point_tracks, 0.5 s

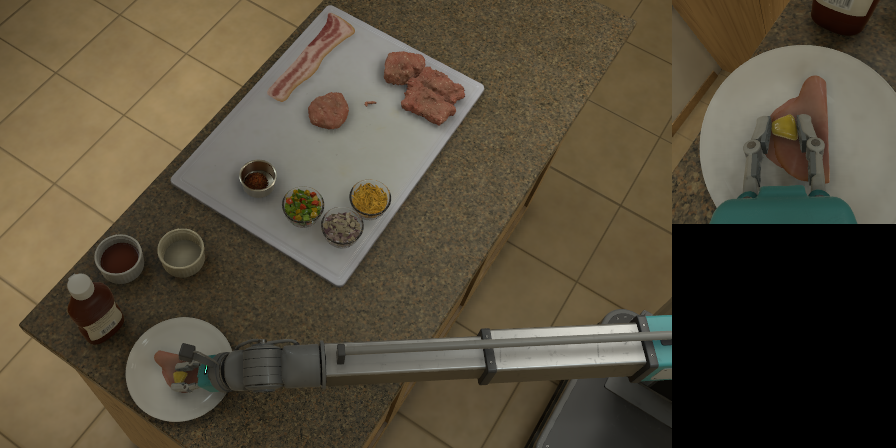R -286 281 1449, -83 18 53, 12 -87 48, 25. Camera 1443, 5 -47 -88
0: (228.8, 370.8, 1.385)
1: (176.7, 388.1, 1.438)
2: (181.8, 364.5, 1.459)

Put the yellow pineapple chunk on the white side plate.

0: (229.6, 370.9, 1.385)
1: (175.5, 391.7, 1.432)
2: (182.4, 360.2, 1.461)
